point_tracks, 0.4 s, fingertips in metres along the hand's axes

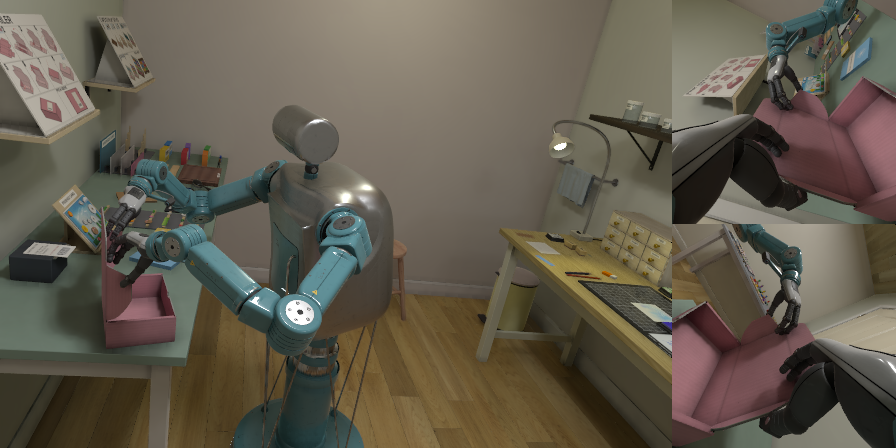R -573 28 1338, -47 87 -13, 23 -2 -97, 60, tips 14 8 124, 21 84 125, 4 82 124. L -487 104 1169, -68 69 25, 52 69 -50, 56, tips 14 -11 124, 21 -81 126, 4 -82 125. Base. Camera 1570, 16 -93 -34
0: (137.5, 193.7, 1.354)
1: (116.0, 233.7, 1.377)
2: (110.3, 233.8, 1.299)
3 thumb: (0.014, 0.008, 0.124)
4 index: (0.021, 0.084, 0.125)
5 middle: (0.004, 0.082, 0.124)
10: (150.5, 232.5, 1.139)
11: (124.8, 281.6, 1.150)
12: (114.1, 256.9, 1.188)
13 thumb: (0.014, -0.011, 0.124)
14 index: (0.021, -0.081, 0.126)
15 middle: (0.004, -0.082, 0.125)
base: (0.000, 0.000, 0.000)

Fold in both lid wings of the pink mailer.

0: (143.6, 197.3, 1.332)
1: (122.1, 238.4, 1.355)
2: (110.8, 235.2, 1.275)
3 thumb: (0.019, 0.009, 0.125)
4 index: (0.021, 0.085, 0.125)
5 middle: (0.003, 0.087, 0.125)
10: (153.8, 226.5, 1.171)
11: (129.2, 274.5, 1.183)
12: (113.2, 249.5, 1.208)
13 thumb: (0.016, -0.009, 0.124)
14 index: (0.021, -0.084, 0.126)
15 middle: (0.004, -0.085, 0.125)
